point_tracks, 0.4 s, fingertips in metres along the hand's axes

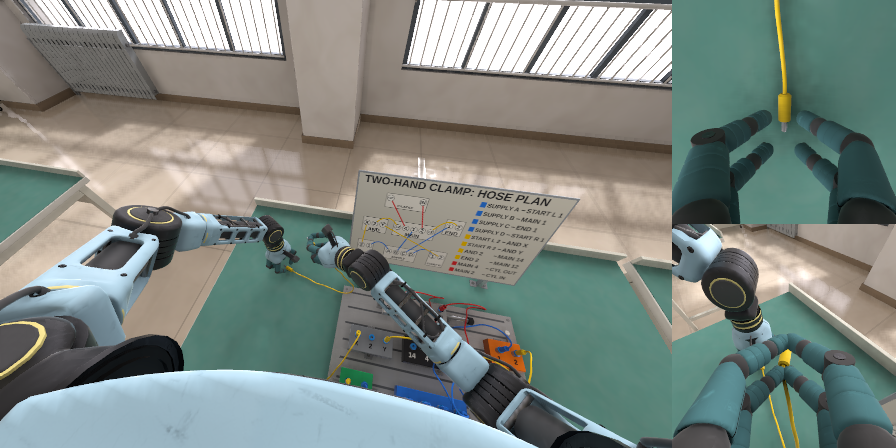R -62 55 652, -60 -19 78, 72 -56 42, 0, tips 19 -1 131, 19 7 133, -19 5 132, -19 -5 132. L -197 148 842, 1 60 80, -53 68 -50, 22, tips 18 19 131, 19 -19 131, -19 -19 131, -19 19 131. Base. Camera 780, 0 -59 -81
0: (339.1, 254.6, 0.559)
1: (311.2, 244.1, 0.648)
2: (316.4, 240.0, 0.656)
3 thumb: (0.019, -0.001, 0.131)
4 index: (0.019, 0.007, 0.133)
5 middle: (-0.019, 0.005, 0.132)
6 ring: (-0.019, -0.005, 0.132)
10: (275.5, 246.1, 0.745)
11: (278.9, 266.9, 0.831)
12: (286.2, 258.2, 0.852)
13 thumb: (0.018, 0.019, 0.131)
14 index: (0.019, -0.019, 0.131)
15 middle: (-0.019, -0.019, 0.131)
16 ring: (-0.019, 0.019, 0.131)
base: (0.000, 0.000, 0.000)

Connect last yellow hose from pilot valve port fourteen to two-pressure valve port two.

0: (339.3, 254.7, 0.558)
1: (311.3, 244.2, 0.647)
2: (316.5, 240.1, 0.656)
3 thumb: (0.019, 0.032, 0.103)
4 index: (0.019, -0.040, 0.086)
5 middle: (-0.019, -0.040, 0.086)
6 ring: (-0.019, 0.041, 0.086)
10: (276.1, 248.5, 0.755)
11: (280.3, 267.6, 0.844)
12: (285.7, 261.1, 0.860)
13 thumb: (0.018, 0.013, 0.131)
14 index: (0.019, -0.015, 0.132)
15 middle: (-0.019, -0.013, 0.131)
16 ring: (-0.019, 0.015, 0.132)
